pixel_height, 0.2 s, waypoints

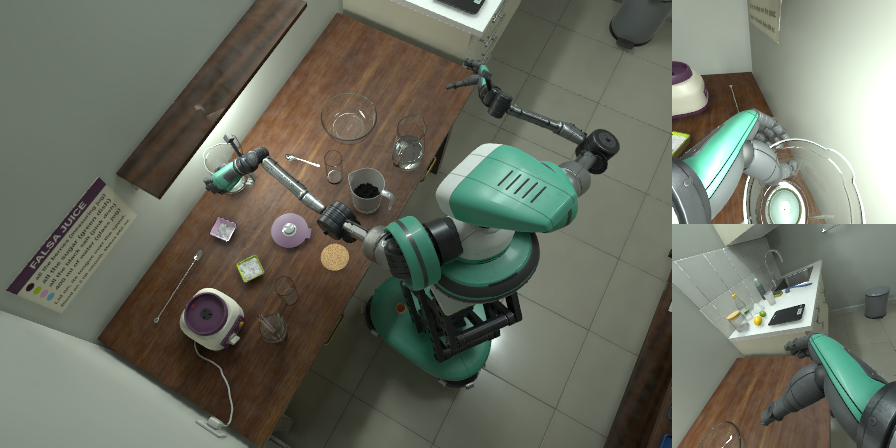R 343 1466 1108, -74 50 45, 53 1 85, 96, tips 15 -12 123, 21 106 124, 4 106 125, -13 107 122, -28 104 102. L -484 1625 834, -54 73 41, 60 0 80, 29, tips 15 -25 124, 21 -69 125, 4 -69 125, -12 -70 121, -28 -72 110. Base. Camera 1794, -4 93 37, 100 4 0

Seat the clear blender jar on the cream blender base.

R457073329t500500500i500500500m500500500r500500500l500500500 L212174169500500500501t500500500i500500501m500500500r500500500l500500500 B500500500
